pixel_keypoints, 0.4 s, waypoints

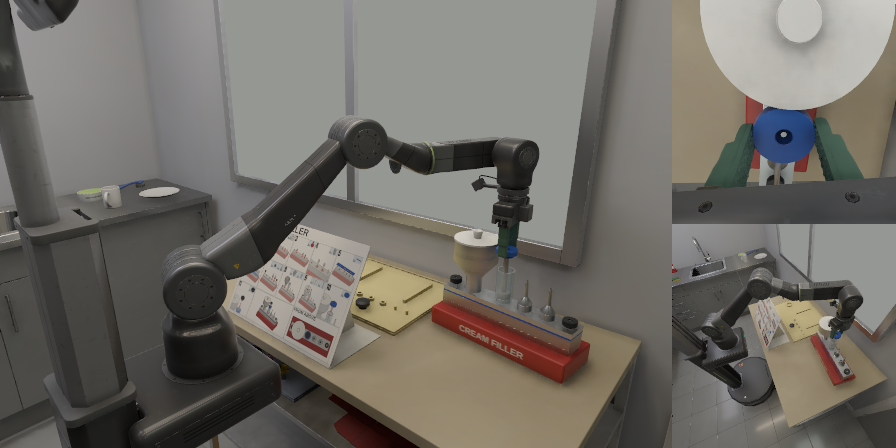R 409 58 1110, 2 95 31, 64 -26 72, 48. Base. Camera 665, -2 -95 -32

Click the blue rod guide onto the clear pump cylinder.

R674470503665547507673537500 B500500500
